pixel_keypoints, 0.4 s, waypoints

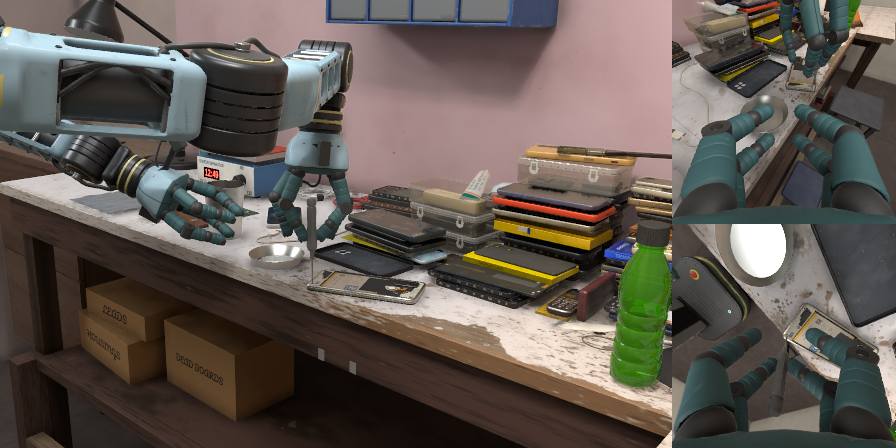R -34 8 999, -8 99 13, 98 5 21, 44, tips 19 -30 131, 19 30 131, -19 10 129, -19 -14 131. L -161 0 1065, 89 46 -3, -17 27 -95, 20, tips 19 18 131, 19 -18 131, -19 -18 131, -19 18 131. Camera 1070, 1 -96 -27

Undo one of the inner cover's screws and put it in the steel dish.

R466380497448515478484508513i500500500m500485493r500518492 L318442500386504502394494498t500500499i500500499m500500499r500501499
